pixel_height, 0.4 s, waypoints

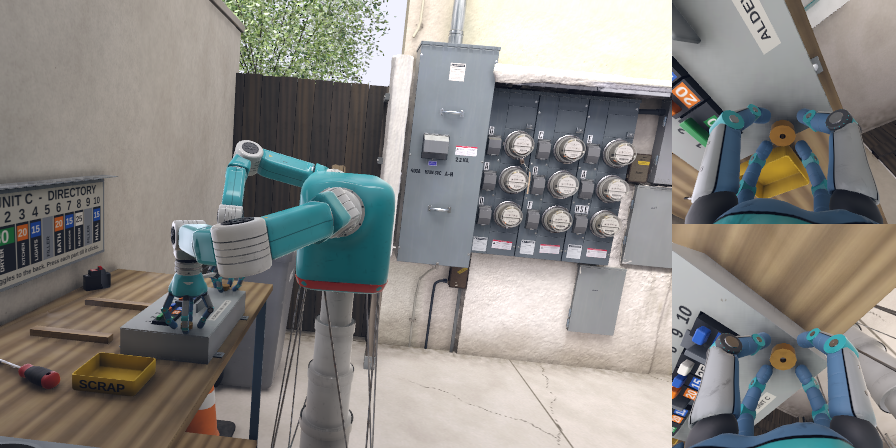R -297 435 1269, -2 100 0, 98 2 -18, 43, tips 0 -28 123, 28 0 123, 0 28 123, -28 0 123. L -312 433 972, 1 100 0, 98 -1 20, 43, tips 0 28 123, 28 0 123, 0 -28 123, -28 0 123. Base. Camera 521, 1 17 99, 100 -9 0

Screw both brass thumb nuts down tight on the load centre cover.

R225285085503397500501t500500501i500500500m500500500r500500500 L187323087499397499499t500500500i499500500m500500500r500500500 B500500500
